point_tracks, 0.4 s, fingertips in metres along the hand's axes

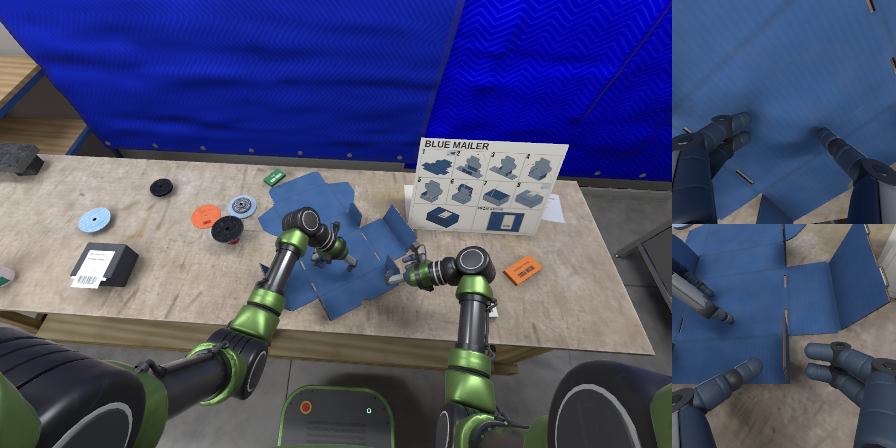R 175 126 893, -38 1 93, 86 -38 35, 40, tips 0 -29 130, 12 28 131, -12 28 131. L -2 126 953, 8 51 86, 96 19 -20, 70, tips 0 44 145, 12 -43 145, -12 -43 145. Base. Head 3 57. Camera 1792, 0 -54 -84
0: (422.6, 272.8, 0.782)
1: (387.6, 271.4, 0.882)
2: (404.1, 262.3, 0.903)
3 thumb: (0.000, -0.029, 0.130)
4 index: (0.012, 0.028, 0.131)
5 middle: (-0.012, 0.028, 0.131)
10: (330.9, 246.7, 0.850)
11: (348.5, 267.3, 0.944)
12: (320.3, 260.9, 0.962)
13 thumb: (0.000, 0.044, 0.145)
14 index: (0.012, -0.043, 0.145)
15 middle: (-0.012, -0.043, 0.145)
base: (0.000, 0.000, 0.000)
head: (0.050, 1.000)

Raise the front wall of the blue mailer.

0: (420.6, 272.5, 0.788)
1: (386.6, 271.1, 0.890)
2: (402.4, 262.5, 0.910)
3 thumb: (0.000, -0.027, 0.130)
4 index: (0.012, 0.025, 0.131)
5 middle: (-0.012, 0.025, 0.131)
10: (330.6, 247.3, 0.851)
11: (348.5, 267.8, 0.945)
12: (320.5, 261.5, 0.963)
14 index: (0.012, -0.043, 0.146)
15 middle: (-0.012, -0.042, 0.145)
